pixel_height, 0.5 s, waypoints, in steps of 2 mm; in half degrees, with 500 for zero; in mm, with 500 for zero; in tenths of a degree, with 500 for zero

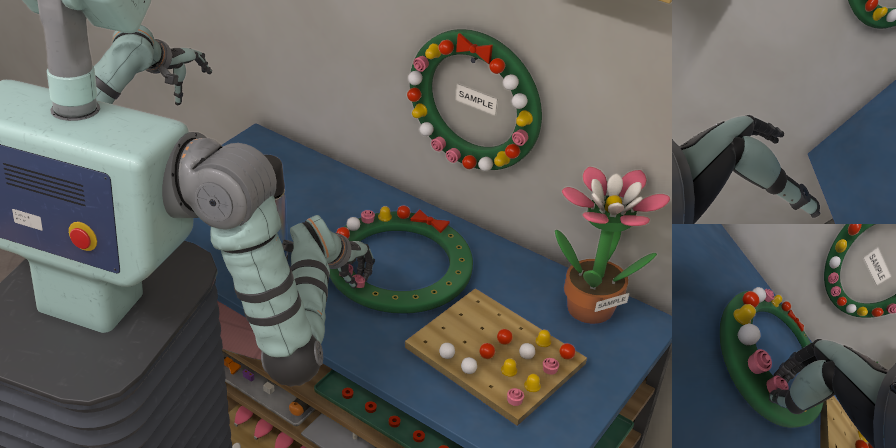R 42 1290 1430, 14 99 2, 68 -11 73, 13, tips 9 26 104, 18 51 105, 5 53 106. L -293 1051 1757, 14 97 22, -53 26 -81, 81, tips 13 10 103, 18 -89 104, 3 -90 105. Base. Camera 2021, 0 63 78, 100 0 0

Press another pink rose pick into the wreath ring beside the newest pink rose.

R357273372500500500520t502487500i500514500m500512499 L192084485 B500500500
